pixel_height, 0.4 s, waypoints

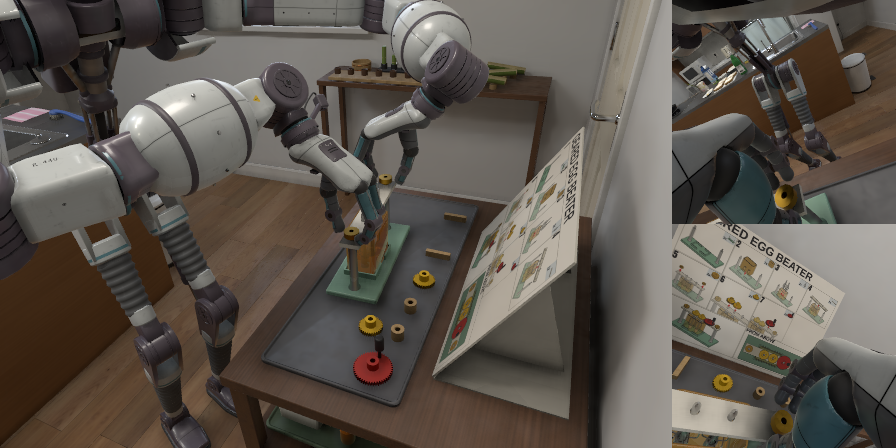R -3 451 687, 3 100 -3, 75 -5 -65, 35, tips 21 30 153, 34 86 154, 9 86 154. L 75 453 882, -5 100 2, 97 5 -23, 35, tips 21 -30 154, 33 -86 155, 8 -86 154. Base. Camera 605, -4 54 84, 100 6 0

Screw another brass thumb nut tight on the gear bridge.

R349226154501414499499t500500500i500500500m500500500 L385172155499415500500t500500500i500499499m501500500 B500500500
